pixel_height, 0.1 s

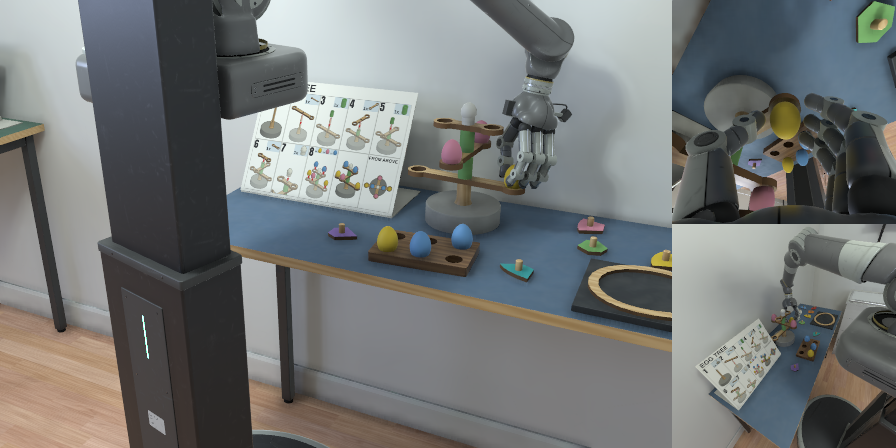R 383 531 1509, -19 98 -11, 32 -4 -95, 52, tips 0 -38 176, 30 35 178, 0 38 179, -30 34 178. Base. Camera 668, 0 39 92, 100 1 0

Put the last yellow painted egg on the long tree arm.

R514171139500500500501t500499500i500502500r500502500 B500500500
